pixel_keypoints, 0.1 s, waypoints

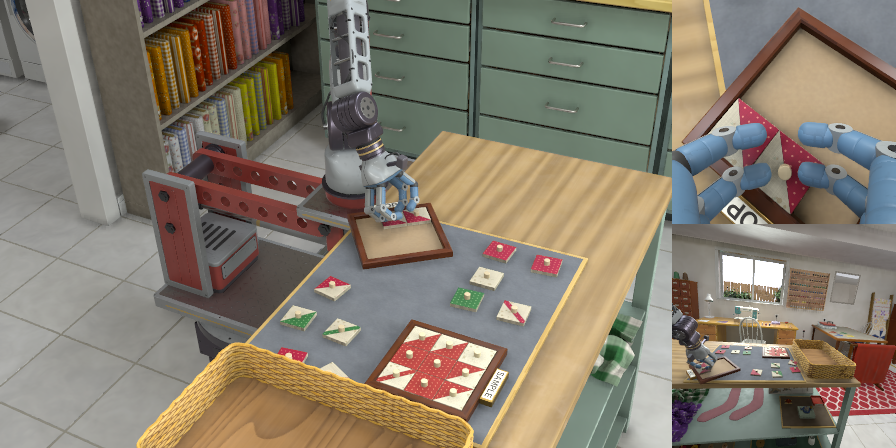R 141 -16 1999, 40 89 23, -67 46 -59, 23, tips 18 -21 131, 18 19 130, -18 19 130, -18 -19 130. Base. Camera 1154, -6 -83 -56

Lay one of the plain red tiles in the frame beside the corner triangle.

R540409496569475496555490495t500498500i500504500m500503500r500497500 B500500500
